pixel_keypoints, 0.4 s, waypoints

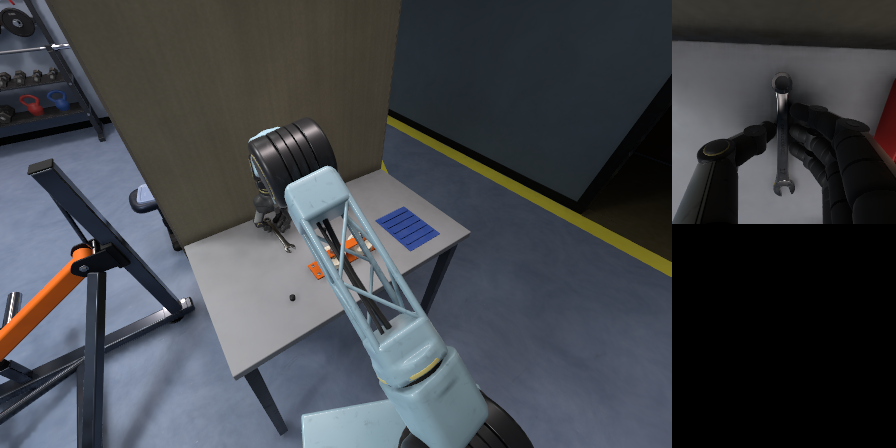R -237 4 1100, -5 67 74, 84 -37 39, 17, tips 0 -23 176, 30 16 177, 0 18 178, -30 19 178. Camera 789, 0 -73 -69

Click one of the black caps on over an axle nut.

R434466500432504498443497502t500498500i500507500m500505500r500502500
